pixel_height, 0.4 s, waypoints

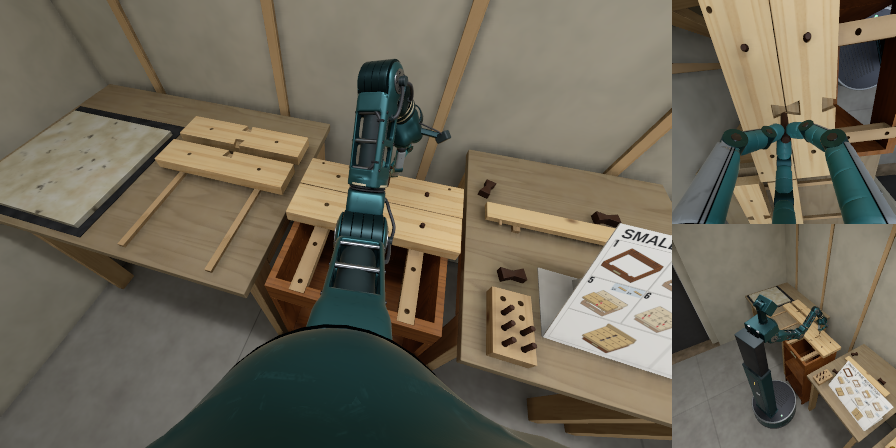R 133 481 508, 0 100 0, -82 0 -57, 5, tips 0 -9 151, 10 6 152, -10 6 151. Base. Camera 698, 0 82 58, 100 0 0

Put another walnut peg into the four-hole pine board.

R338153178501489500515t500521487i470484475m530486477 B500500500
